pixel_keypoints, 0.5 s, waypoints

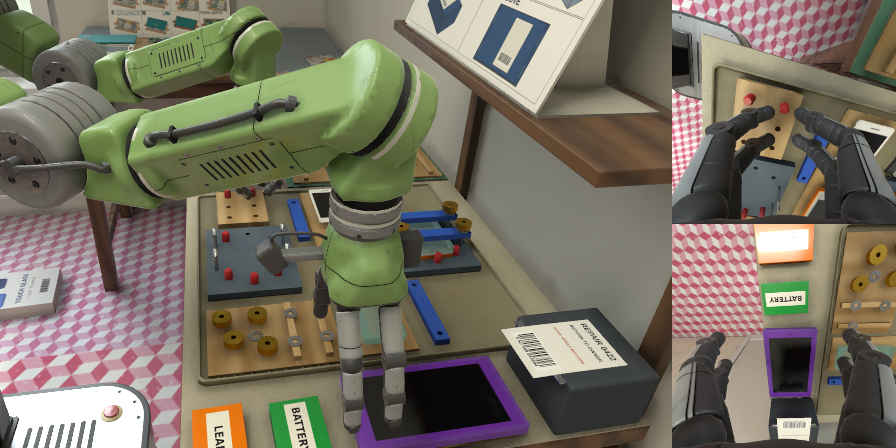R 17 127 549, -5 85 52, -21 -52 83, 126, tips 18 -74 147, 18 74 147, -18 74 147, -18 -74 147. L -142 -68 991, -5 86 52, 90 -18 40, 21, tips 18 18 147, 18 -18 147, -18 -18 146, -18 18 147. Base. Camera 512, 5 -85 -52

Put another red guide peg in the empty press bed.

R525540500m500500500 L416353503428445502410451504t500498500i500504500m500503500r500497500
